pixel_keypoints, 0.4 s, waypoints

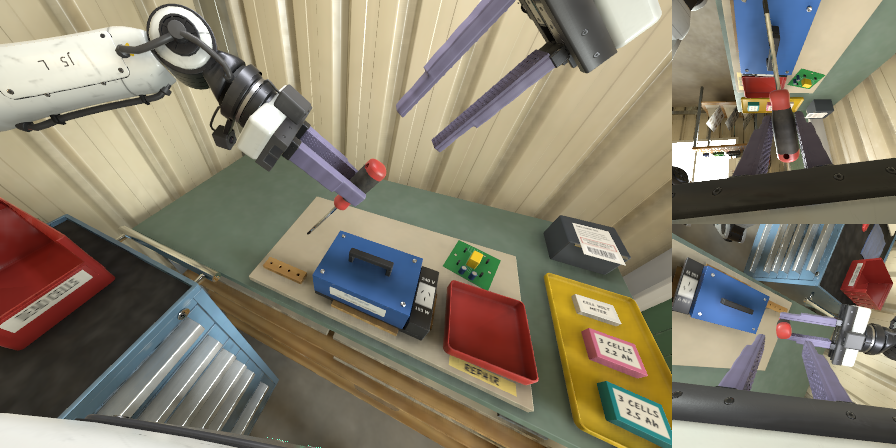R 108 -123 269, -59 51 62, -79 -50 -34, 55. L 31 -57 350, 76 53 38, 14 -70 70, 33. Base. Head 8 45. Camera 497, 0 -71 -71

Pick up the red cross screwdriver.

R652259629579413594539361603 L455367500519439469518450534 B500500500
